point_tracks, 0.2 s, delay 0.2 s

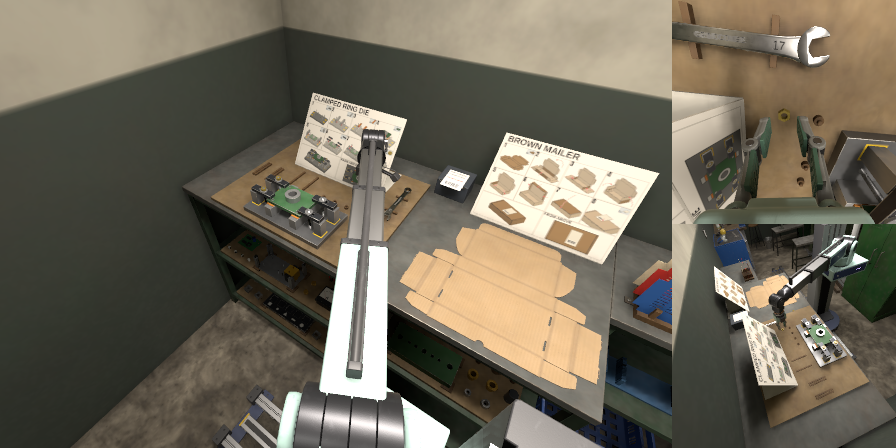R 115 -99 1157, -1 72 69, -44 62 -65, 34. Base. Camera 792, 0 -72 -70
0: (369.1, 168.4, 1.074)
1: (369.2, 191.9, 1.174)
2: (363.7, 200.2, 1.139)
base: (0.000, 0.000, 0.000)

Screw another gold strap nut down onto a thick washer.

0: (368.4, 172.5, 1.083)
1: (368.9, 195.3, 1.184)
2: (363.3, 203.7, 1.150)
